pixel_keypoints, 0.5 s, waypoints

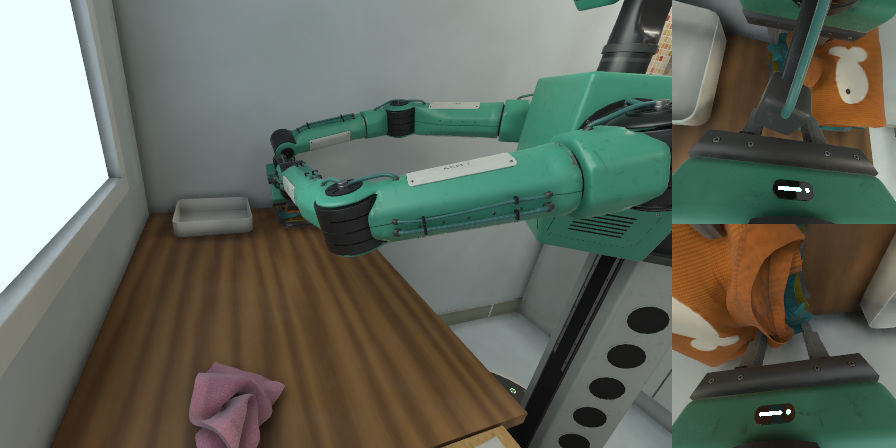R -179 -110 1117, -12 61 79, -95 16 -26, 52. L -148 -54 1010, -18 33 92, 96 -13 24, 46. Base. Camera 1227, 8 -91 -41

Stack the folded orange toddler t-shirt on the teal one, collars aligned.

R450408495457446494440448494 L457444495461468494443470493
